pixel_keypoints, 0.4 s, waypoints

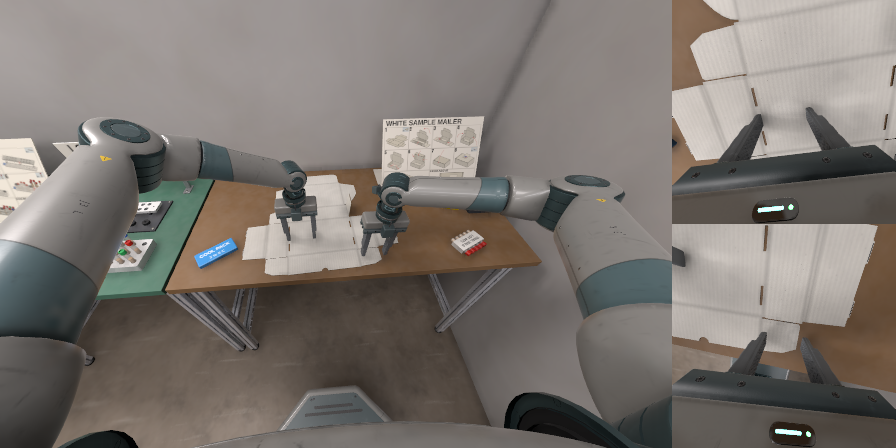R 128 90 753, -9 68 73, 99 -4 15, 64. L -126 42 817, 0 67 74, 99 -9 9, 81. Base. Head -4 47. Camera 645, 0 -68 -74

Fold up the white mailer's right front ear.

R544507517524543515548541515 L462486515477517513453521514 B500500500
